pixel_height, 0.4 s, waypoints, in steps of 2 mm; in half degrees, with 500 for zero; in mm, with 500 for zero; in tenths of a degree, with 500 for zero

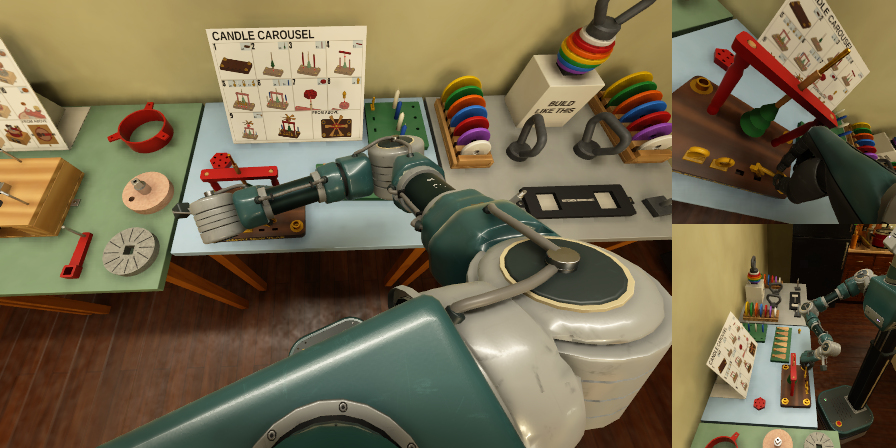R -164 590 289, 14 99 -4, 18 1 98, 0, tips 15 36 124, 16 55 126, 7 44 72, -10 41 64, -21 40 58. Base. Camera 1500, 0 91 42, 100 0 0

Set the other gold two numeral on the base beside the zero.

R262217455499492473500t500502499i501498499m500500500r500500500l500500500 B500500500
